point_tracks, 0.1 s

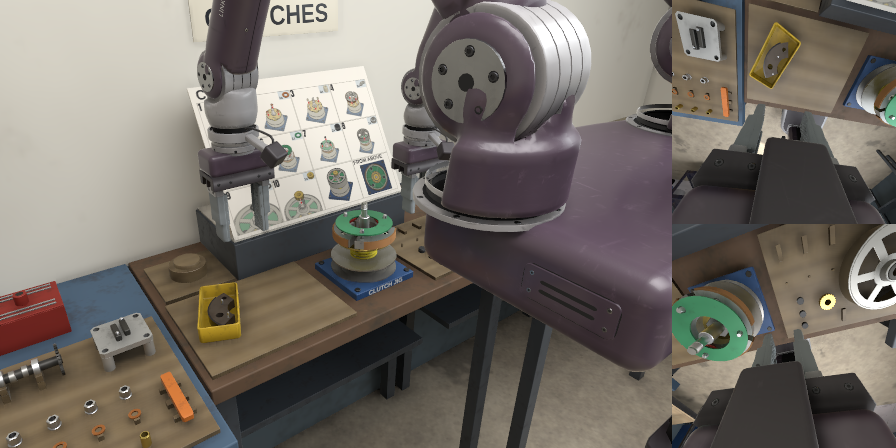R 156 -40 966, 1 90 44, 86 -23 45, 28. L -141 3 755, 1 90 44, 82 -26 52, 52. Base. Camera 532, -1 -90 -44
0: (419.8, 142.2, 0.913)
1: (405.7, 205.0, 0.955)
2: (425.5, 199.7, 0.977)
10: (234.2, 148.3, 0.703)
11: (262.9, 218.8, 0.774)
12: (219.2, 231.2, 0.737)
base: (0.000, 0.000, 0.000)

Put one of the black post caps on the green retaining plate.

0: (430.0, 163.0, 0.939)
1: (416.5, 223.4, 0.981)
2: (434.8, 217.3, 1.004)
10: (234.1, 148.3, 0.703)
11: (262.9, 218.9, 0.774)
12: (219.1, 231.2, 0.737)
